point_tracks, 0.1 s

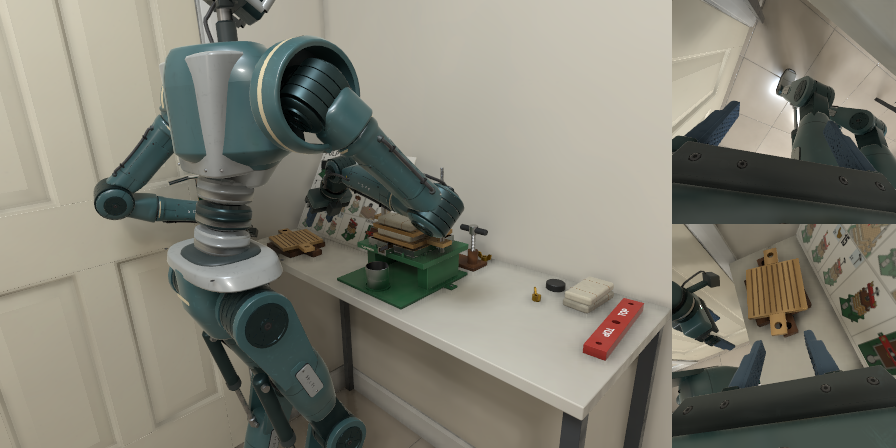R -45 -12 1197, -28 57 77, 86 -20 46, 52. L -264 172 1253, 11 97 20, 82 3 -57, 110. Base. Camera 1239, -7 -95 -30
0: (330.4, 191.2, 1.104)
1: (307.0, 221.2, 1.180)
2: (329.8, 216.0, 1.213)
10: (237.4, 242.5, 1.229)
11: (260.0, 284.9, 1.216)
12: (228.4, 280.2, 1.291)
base: (0.000, 0.000, 0.000)

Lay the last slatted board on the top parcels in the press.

0: (318.9, 201.3, 1.136)
1: (296.3, 226.6, 1.218)
2: (319.0, 221.5, 1.250)
10: (237.3, 242.5, 1.229)
11: (260.0, 284.9, 1.216)
12: (228.4, 280.3, 1.291)
